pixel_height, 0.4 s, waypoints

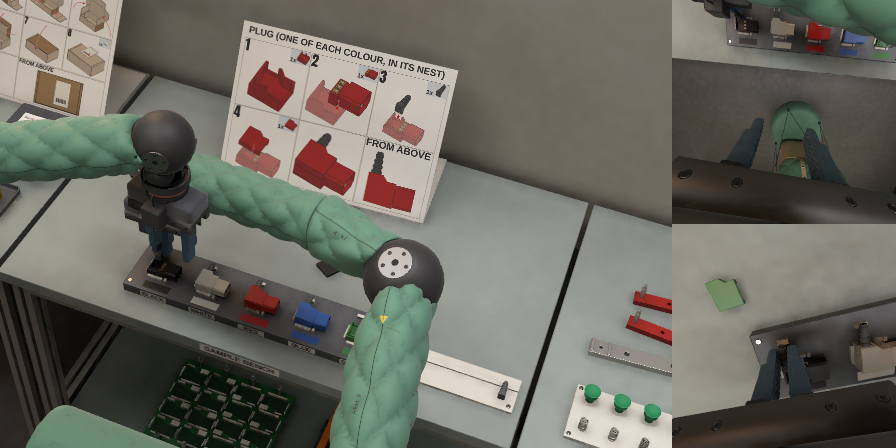R -246 1485 1328, 0 100 0, 93 0 -37, 11. L -190 1230 1105, 0 100 0, 88 0 -48, 49. Base. Camera 1532, 3 73 69, 100 -5 0

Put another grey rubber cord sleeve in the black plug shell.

R161249040500500500489 L171245301500500500500 B500500500
